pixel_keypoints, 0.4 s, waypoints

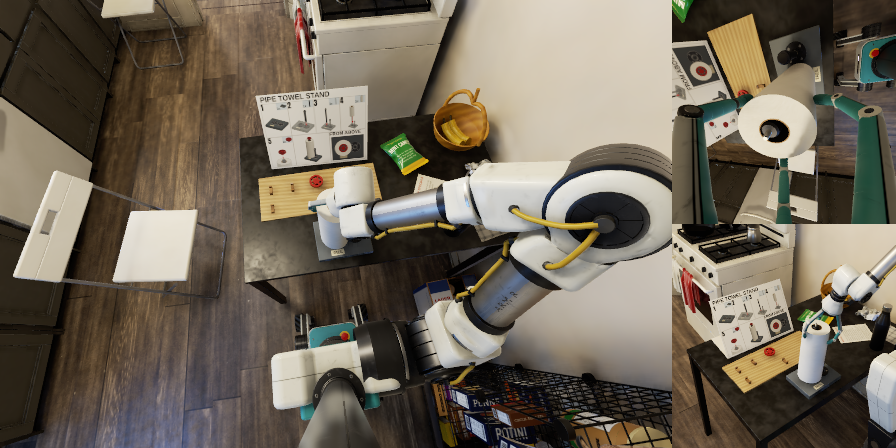R -3 -37 852, -13 12 98, -55 82 -17, 101, tips 0 -58 199, 48 28 199, -50 28 199. Camera 1075, 0 -37 -93

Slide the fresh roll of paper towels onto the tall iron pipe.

R504472517508462513489504516t501511500i492495500m511491500
